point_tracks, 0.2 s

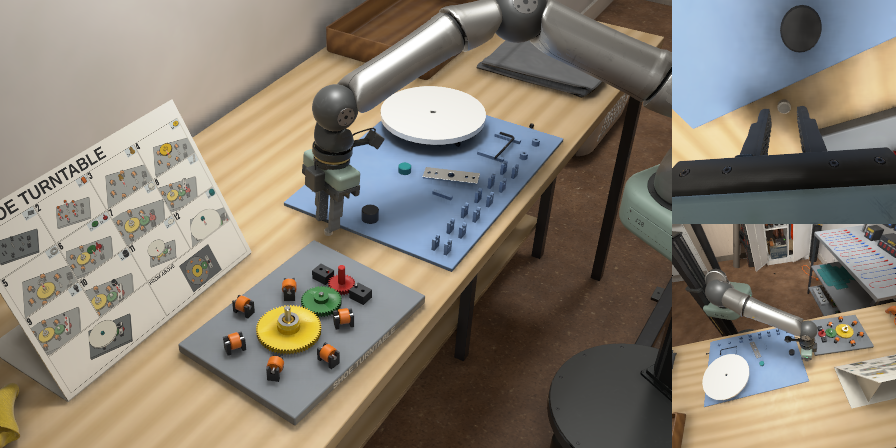R -15 -10 1605, -6 82 57, 58 49 -65, 28. Base. Camera 1003, -1 -79 -61
0: (330.8, 160.3, 1.537)
1: (319.3, 211.2, 1.621)
2: (334.7, 224.2, 1.589)
base: (0.000, 0.000, 0.000)

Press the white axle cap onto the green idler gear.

0: (331.4, 165.9, 1.543)
1: (319.9, 216.4, 1.626)
2: (335.5, 229.3, 1.595)
